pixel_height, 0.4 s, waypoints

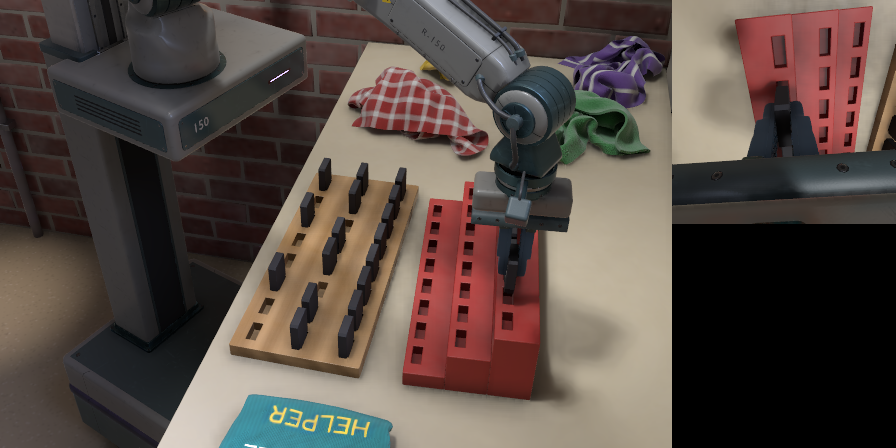R 202 661 765, 0 100 0, -98 0 19, 11. Base. Camera 821, -2 61 79, 100 3 0

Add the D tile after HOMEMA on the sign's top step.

R511268151500500500489 B500500500
